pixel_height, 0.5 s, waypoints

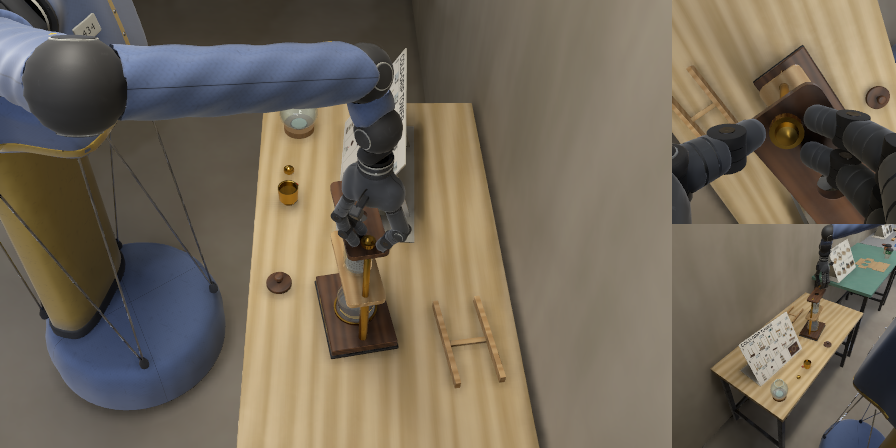R 68 1058 888, -1 100 1, -88 -1 48, 27, tips 0 -26 176, 15 24 178, -15 24 178. Base. Camera 1421, 0 75 66, 100 -1 0

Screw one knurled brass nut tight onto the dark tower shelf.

R369235363501386499499t500501500i500500500m500500500 B500500500
